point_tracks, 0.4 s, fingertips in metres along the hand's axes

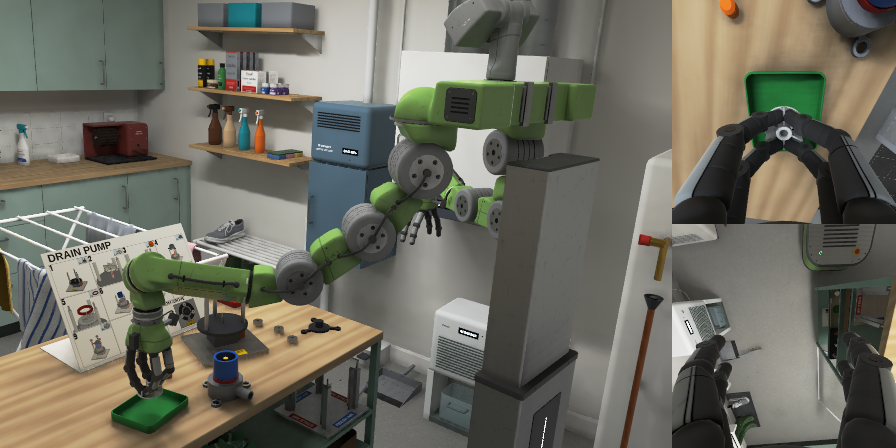R 279 38 1996, -5 96 26, -68 16 -71, 126, tips 18 -74 147, 18 74 147, -18 74 147, -18 -74 147. L -395 342 1296, -6 96 26, 89 17 -41, 0, tips 19 6 146, 18 -7 145, -18 -6 146, -18 7 146. Base. Camera 759, 5 -96 -26
0: (423.4, 198.8, 1.964)
1: (433.0, 230.8, 2.048)
2: (406.8, 238.5, 1.944)
3 thumb: (0.018, -0.074, 0.147)
4 index: (0.018, 0.074, 0.147)
5 middle: (-0.018, 0.074, 0.147)
6 ring: (-0.018, -0.074, 0.147)
10: (147.5, 332.3, 1.265)
11: (152.6, 385.4, 1.292)
12: (145.3, 382.8, 1.300)
13 thumb: (0.019, 0.006, 0.146)
14 index: (0.018, -0.007, 0.145)
15 middle: (-0.018, -0.006, 0.146)
16 ring: (-0.018, 0.007, 0.146)
base: (0.000, 0.000, 0.000)

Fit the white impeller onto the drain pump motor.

0: (423.5, 198.9, 1.965)
1: (433.0, 230.9, 2.048)
2: (406.9, 238.5, 1.944)
10: (153.9, 287.0, 1.269)
11: (158.9, 341.0, 1.296)
12: (152.5, 338.4, 1.306)
13 thumb: (0.019, -0.009, 0.137)
14 index: (0.018, 0.016, 0.133)
15 middle: (-0.018, 0.016, 0.133)
16 ring: (-0.018, -0.015, 0.134)
